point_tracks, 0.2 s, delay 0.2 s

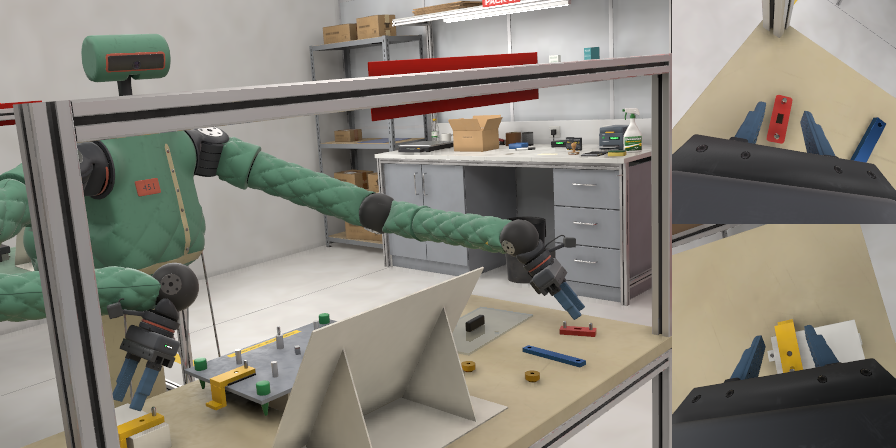R -363 305 1313, -34 91 -22, -69 -8 72, 56. L 555 197 1734, 61 79 -11, -42 20 -89, 50. Base. Camera 616, -8 -98 -18
0: (154.1, 332.3, 1.340)
1: (138.0, 402.8, 1.285)
2: (116.9, 392.1, 1.341)
10: (542.4, 267.2, 1.747)
11: (573.5, 313.1, 1.703)
12: (577.6, 303.9, 1.765)
base: (0.000, 0.000, 0.000)

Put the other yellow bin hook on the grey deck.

0: (157.1, 346.7, 1.345)
1: (141.2, 417.5, 1.291)
2: (120.0, 406.2, 1.346)
